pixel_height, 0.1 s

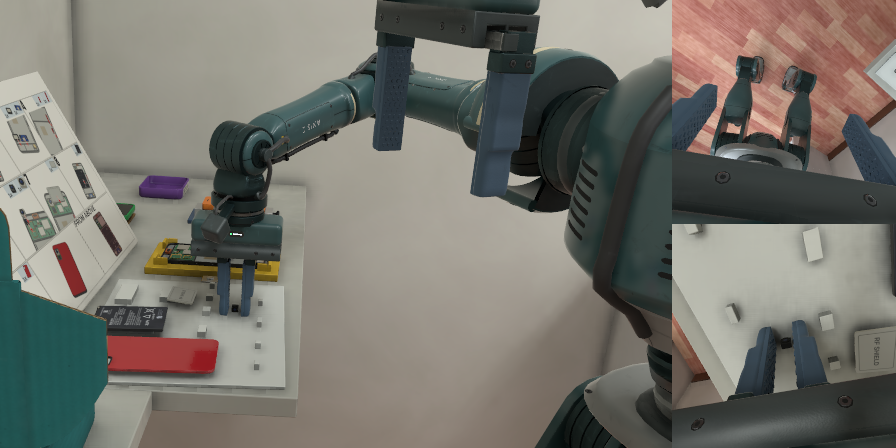R -100 404 857, 0 100 0, -100 0 -3, 16. L 73 99 468, 0 100 0, -45 0 90, 110. Camera 421, 2 31 95, 100 -8 0

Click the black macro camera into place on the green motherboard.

R234303019500500500492 L433152322
